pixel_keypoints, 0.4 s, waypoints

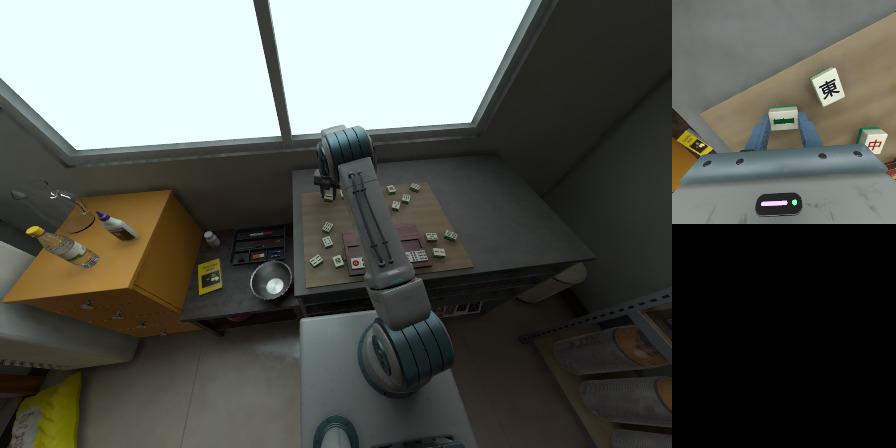R -31 -122 975, 0 61 79, 97 19 -14, 39. Base. Camera 735, 0 -61 -79

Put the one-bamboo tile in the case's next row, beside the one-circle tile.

R494422436492455441496457445 B500500500
